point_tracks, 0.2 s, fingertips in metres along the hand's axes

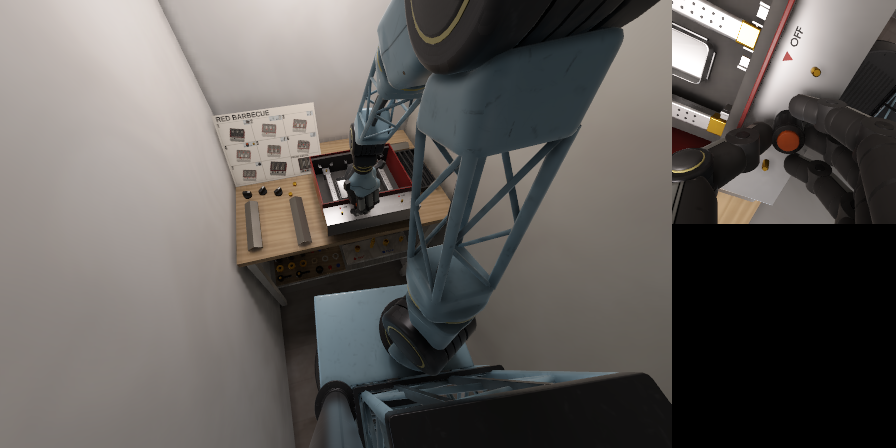R 79 -74 817, 0 53 85, 59 68 -43, 24, tips 0 -21 176, 30 13 176, 0 27 179, -30 12 176. Base. Camera 795, 0 -54 -84
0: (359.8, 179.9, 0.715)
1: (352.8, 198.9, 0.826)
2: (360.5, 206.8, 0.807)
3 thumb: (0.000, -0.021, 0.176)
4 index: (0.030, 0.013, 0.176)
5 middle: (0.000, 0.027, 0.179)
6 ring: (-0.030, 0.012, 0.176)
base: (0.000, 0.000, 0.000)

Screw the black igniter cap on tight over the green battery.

0: (360.0, 179.9, 0.715)
1: (355.3, 199.9, 0.824)
2: (358.5, 205.8, 0.810)
3 thumb: (0.000, -0.010, 0.171)
5 middle: (0.000, 0.011, 0.174)
6 ring: (-0.030, 0.011, 0.176)
